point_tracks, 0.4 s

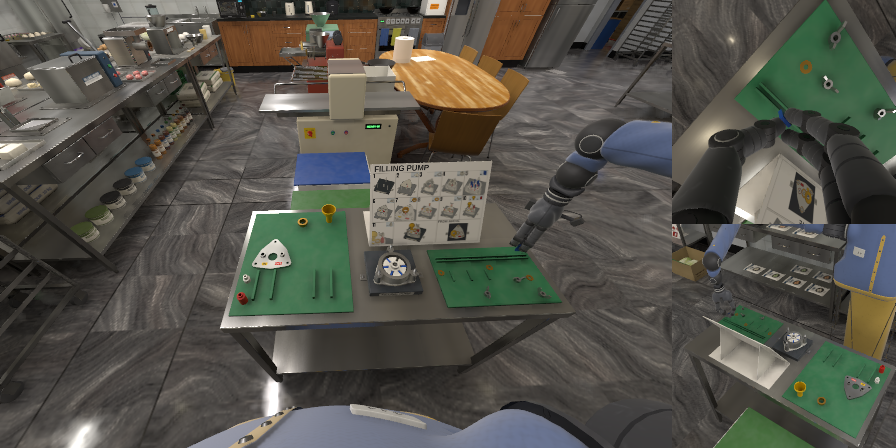R 619 62 802, -2 73 68, -71 46 -53, 0, tips 0 -9 176, 15 10 179, -15 7 176. Base. Camera 722, -1 -68 -73
0: (541.5, 214.5, 0.720)
1: (520.6, 240.1, 0.807)
2: (518.7, 243.2, 0.797)
3: (0.000, -0.009, 0.176)
4: (0.015, 0.010, 0.179)
5: (-0.015, 0.007, 0.176)
base: (0.000, 0.000, 0.000)

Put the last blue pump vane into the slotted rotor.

0: (519.3, 213.0, 0.696)
1: (500.3, 239.5, 0.783)
2: (495.7, 241.0, 0.777)
3: (0.000, -0.004, 0.174)
4: (0.015, 0.003, 0.176)
